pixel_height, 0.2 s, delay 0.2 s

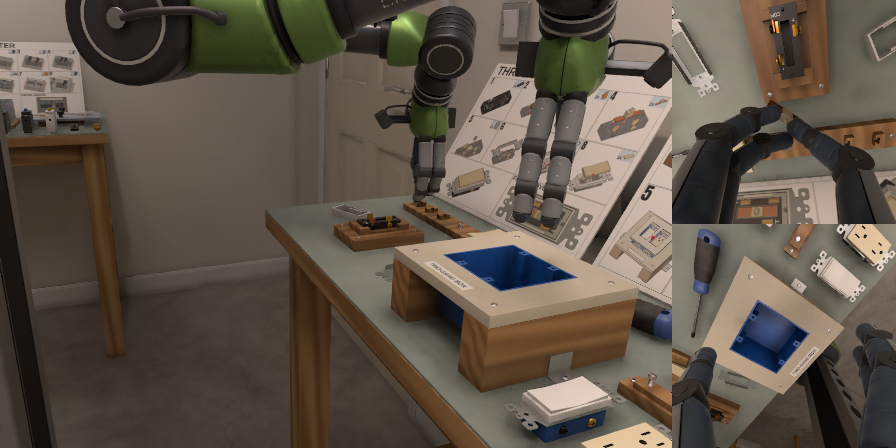R 207 133 514, -1 100 0, -48 -1 -88, 126, tips 0 -75 146, 12 74 147, -12 74 147. L 144 232 864, -1 100 -5, -12 5 99, 0, tips 0 11 145, 12 -11 147, -12 2 139. Base. Camera 310, 1 32 95, 100 -2 0

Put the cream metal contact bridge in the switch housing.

R550188177t500500500i500500500m500500500 L387193077497574504500t500496499i500505498m500500500 B500500500
